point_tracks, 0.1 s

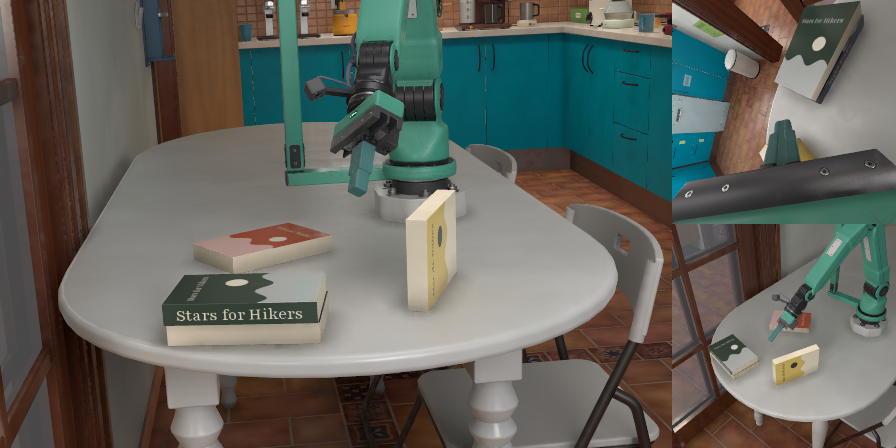R 30 -52 1297, -14 85 -52, -54 37 76, 0. Camera 420, -4 -97 -24
0: (368.1, 113.5, 1.359)
1: (361.5, 180.9, 1.289)
2: (353.2, 187.0, 1.304)

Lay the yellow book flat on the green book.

0: (375.1, 105.1, 1.351)
1: (382.1, 173.5, 1.278)
2: (354.0, 187.8, 1.322)
